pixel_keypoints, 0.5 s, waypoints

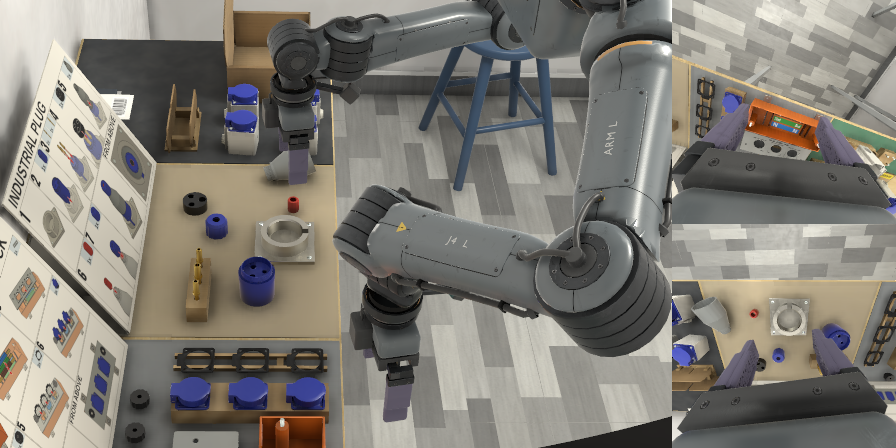R -69 -103 1766, -3 74 67, 21 66 -72, 76. L 61 193 1379, -3 75 66, 21 65 -73, 94. Base. Camera 1271, 3 -75 -66

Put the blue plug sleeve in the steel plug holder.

R419455472410514473430573474 L554630500 B500500500
